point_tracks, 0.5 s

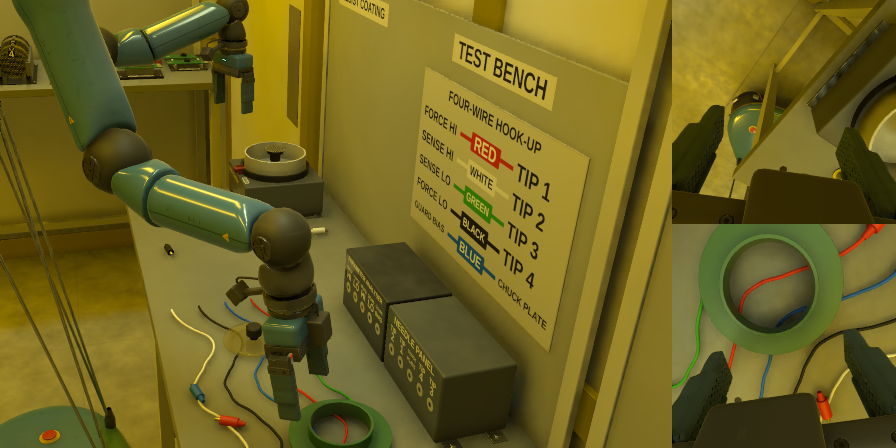R -43 222 1005, 11 92 37, -34 39 -86, 94. L -247 -291 1776, -5 90 43, 72 33 -62, 94. Base. Camera 709, 5 -90 -43
0: (291.5, 309.2, 0.960)
1: (318.4, 363.4, 1.053)
2: (286.8, 412.1, 0.956)
10: (231.7, 52.1, 1.724)
11: (247.3, 107.6, 1.740)
12: (217.4, 96.7, 1.811)
base: (0.000, 0.000, 0.000)

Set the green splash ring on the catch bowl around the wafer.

0: (304.3, 314.8, 0.959)
1: (330.0, 368.7, 1.053)
2: (299.7, 417.8, 0.955)
10: (231.7, 52.1, 1.725)
11: (247.3, 107.7, 1.741)
12: (217.4, 96.8, 1.811)
